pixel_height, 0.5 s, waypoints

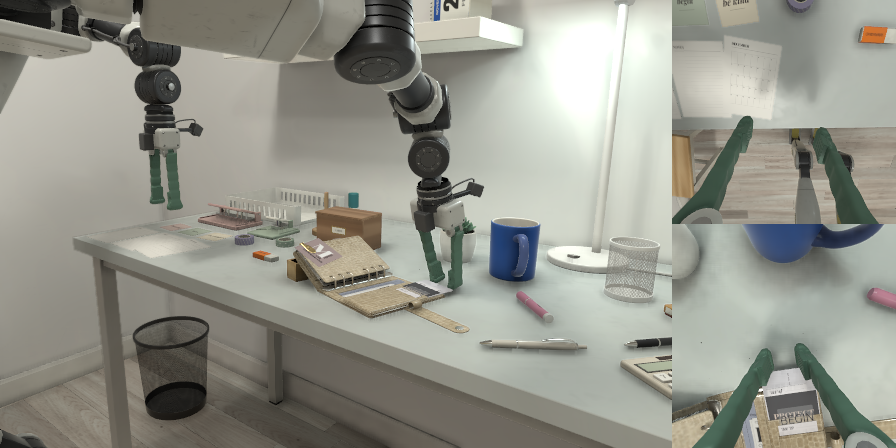R 215 326 979, 19 97 13, 57 0 -82, 30. L -387 209 1181, 0 100 0, 65 0 -76, 83. Camera 346, 0 22 98, 100 0 0

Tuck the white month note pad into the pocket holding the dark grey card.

R439278021500500500500 L165199137
